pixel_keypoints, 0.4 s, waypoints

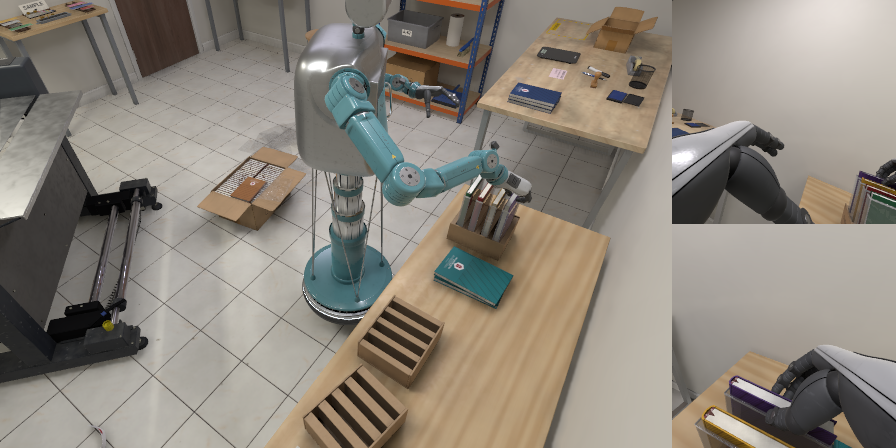R 580 -93 1322, 32 32 89, 82 38 -42, 15, tips 14 29 125, 24 60 125, 5 58 124. L 415 -448 1599, 31 89 -33, -92 37 12, 96, tips 15 12 123, 21 -106 124, 4 -106 125. Base. Camera 1093, -2 -72 -70

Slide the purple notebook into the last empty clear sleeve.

R681434501670453503684460499t501496499i500506500m501512501 L593292500 B500500500
